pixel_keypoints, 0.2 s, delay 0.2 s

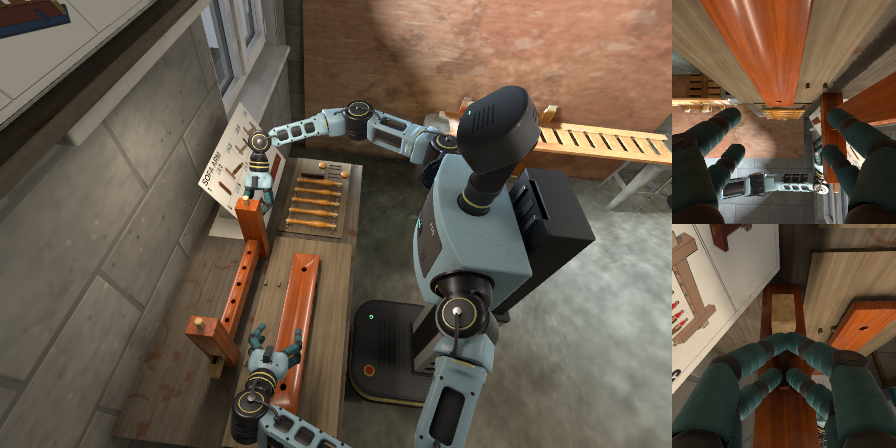R -245 -33 1010, -8 96 26, 100 9 -3, 0, tips 18 -3 130, 19 7 131, -19 9 130, -19 -9 130. L -140 278 790, 7 -32 95, -99 -13 3, 72, tips 19 44 131, 19 -44 131, -19 -44 131, -19 44 131. Base. Camera 1742, 5 -60 -80

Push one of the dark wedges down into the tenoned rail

R422428489419483503425483503t500519489i500471481m500472482r500528482 L429721500424662500461670500t500500500i500500500m500499500r500501500 B500500500
